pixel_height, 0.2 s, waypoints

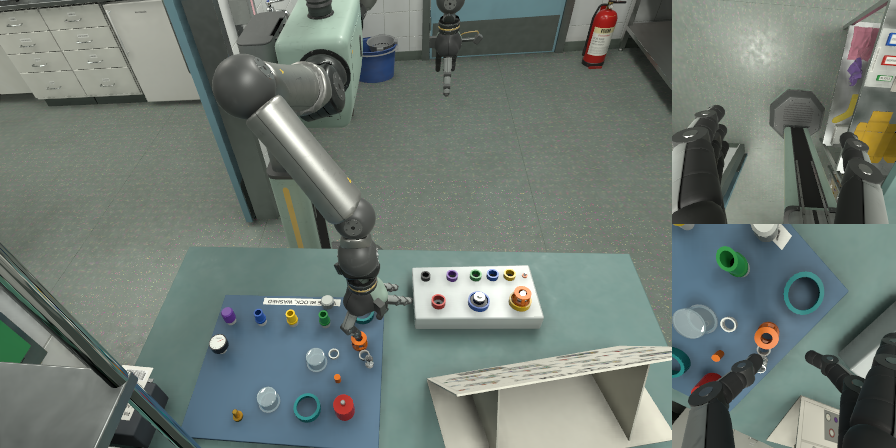R -32 860 535, 1 100 1, 78 -2 63, 48, tips 0 -34 145, 23 103 129, 0 32 147, -23 101 131. L 255 709 1289, 0 100 0, -14 0 -99, 126, tips 0 76 145, 23 -74 147, 0 -74 147, -23 -74 147. Base. Camera 945, -9 71 70, 99 12 0

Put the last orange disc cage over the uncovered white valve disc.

R355329067501505500499t500500500i500500500m500500500r500502498 L445077235500500500500 B500500500
